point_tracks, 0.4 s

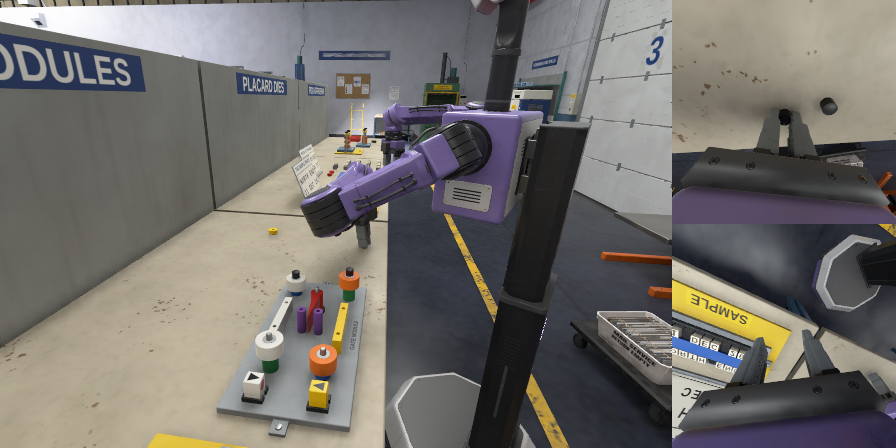R 220 -213 1364, -2 94 35, 46 32 -83, 50. L 90 57 1073, 12 95 28, 45 -31 84, 17. Base. Camera 1307, 2 -94 -35
0: (392.3, 139.2, 1.322)
1: (384.9, 168.3, 1.393)
2: (395.3, 171.6, 1.335)
10: (359.9, 204.3, 1.039)
11: (365.7, 239.1, 1.088)
12: (361.3, 243.2, 1.057)
base: (0.000, 0.000, 0.000)

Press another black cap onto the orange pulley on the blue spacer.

10: (355.1, 185.4, 0.990)
11: (360.3, 223.6, 1.033)
12: (357.7, 225.7, 1.016)
